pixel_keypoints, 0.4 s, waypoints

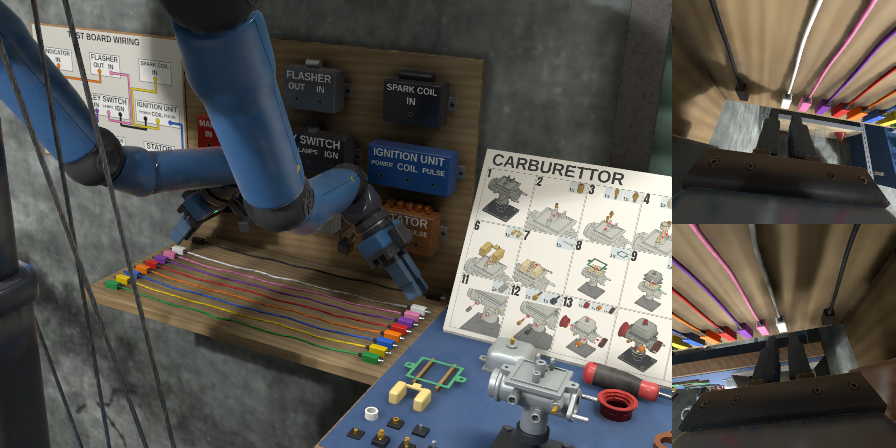R 141 116 1477, 55 83 -1, 47 -31 83, 16. L -316 20 1703, -58 60 55, -47 31 -83, 17. Base. Camera 677, 2 -93 -36

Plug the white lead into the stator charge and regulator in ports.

R542533506574621505582610505 L376479505341536506352527505 B500500500
